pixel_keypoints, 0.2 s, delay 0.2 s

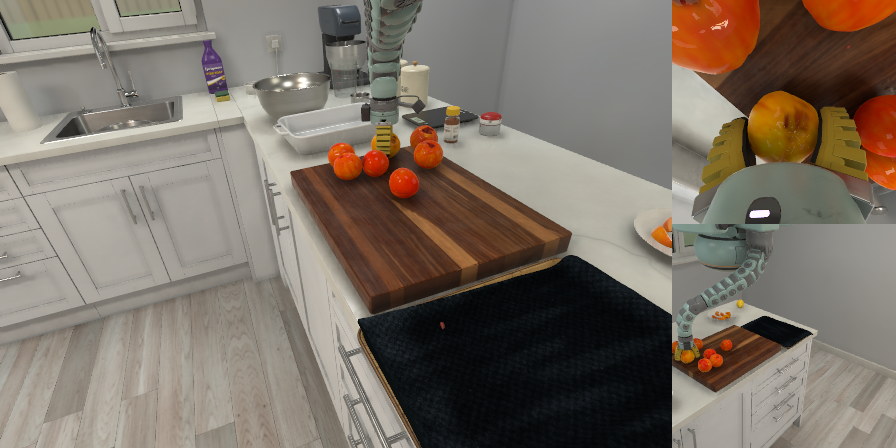R 126 -202 981, 8 84 53, -18 53 -83, 64. Camera 433, -8 -84 -53

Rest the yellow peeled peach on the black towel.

R547303491549367488546383495
